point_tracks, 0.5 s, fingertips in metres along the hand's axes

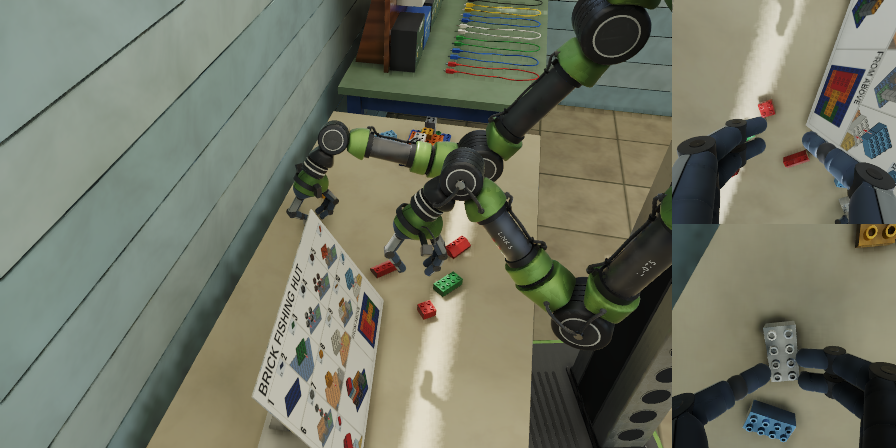R -57 -15 1426, 4 74 68, 87 -36 33, 22, tips 0 -20 129, 12 19 131, -12 19 131. L 158 82 1094, 5 74 67, -100 4 3, 35, tips 0 27 145, 12 -25 147, -12 -25 147. Base. Camera 1724, -4 -74 -67
0: (309.6, 180.9, 1.345)
1: (305.9, 220.2, 1.419)
2: (320.1, 214.5, 1.433)
3 thumb: (0.000, -0.020, 0.129)
4 index: (0.012, 0.019, 0.131)
5 middle: (-0.012, 0.019, 0.131)
10: (417.1, 219.6, 1.014)
11: (400.4, 265.0, 1.095)
12: (428.0, 263.9, 1.093)
13 thumb: (0.000, 0.027, 0.145)
14 index: (0.012, -0.025, 0.147)
15 middle: (-0.012, -0.025, 0.147)
base: (0.000, 0.000, 0.000)

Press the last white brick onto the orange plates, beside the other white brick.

0: (309.7, 185.0, 1.356)
1: (305.7, 224.1, 1.429)
2: (319.8, 218.4, 1.444)
3 thumb: (0.000, -0.021, 0.129)
4 index: (0.012, 0.019, 0.130)
5 middle: (-0.012, 0.019, 0.130)
10: (417.1, 219.5, 1.014)
11: (400.4, 264.9, 1.095)
12: (427.9, 263.8, 1.094)
14 index: (0.012, -0.026, 0.147)
